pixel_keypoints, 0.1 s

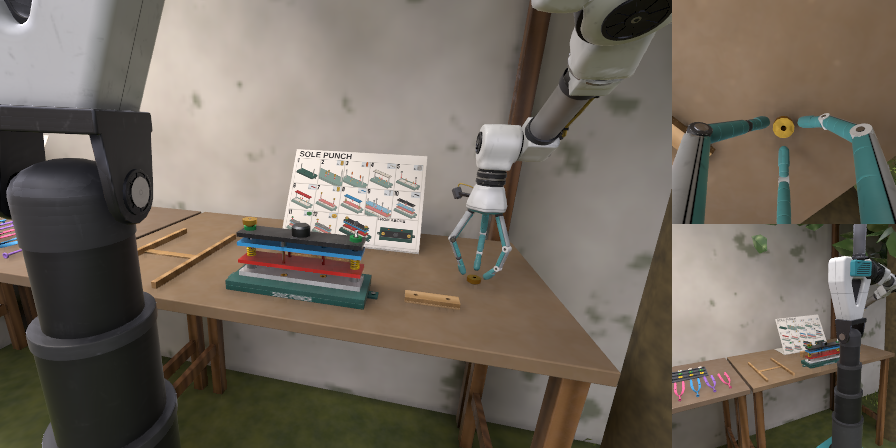R 329 108 787, -3 96 29, 100 2 5, 43, tips 0 -28 199, 24 14 200, -24 14 200. Base. Camera 351, 4 -96 -29

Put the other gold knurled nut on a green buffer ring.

R645505506624577506647577506t500500500i500500500m500500500 B500500500
